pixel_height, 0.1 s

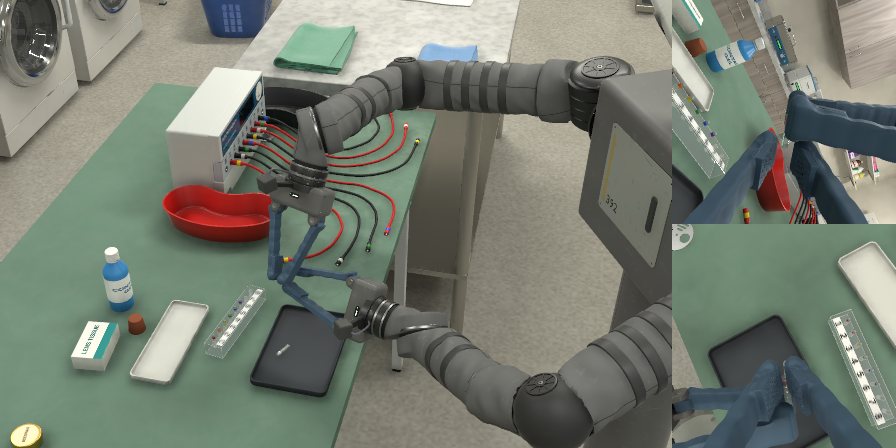R -107 966 1160, -28 87 -41, -83 0 56, 3. L -85 991 1176, -83 0 56, 28 -86 42, 13. Camera 1130, -1 60 80, 100 2 0

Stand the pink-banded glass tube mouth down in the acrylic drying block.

R280274164500500500501 L292278139500500500500
